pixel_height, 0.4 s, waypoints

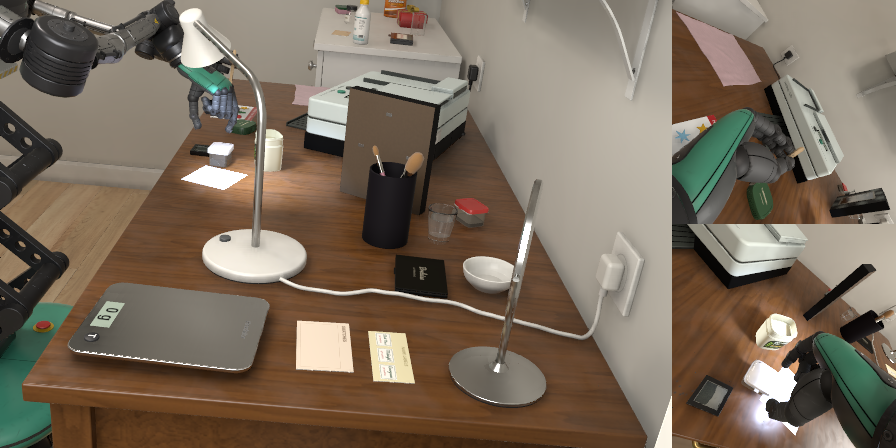R -205 444 1437, 1 100 1, 99 -1 -11, 30, tips 15 16 124, 15 78 125, 6 44 74, -10 40 66, -21 39 59. L -213 387 1768, 70 3 -72, -70 -19 -69, 0, tips 14 -41 124, 23 -53 125, 6 -54 125, -11 -43 56, -22 -42 51. Base. Camera 529, 4 41 91, 100 -9 0

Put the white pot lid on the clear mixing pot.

R219144043500500500503t500498500i500502500m500500501r500500501l501500500 Lt501484494i499507497m500507496r500500500l500500500 B500500500
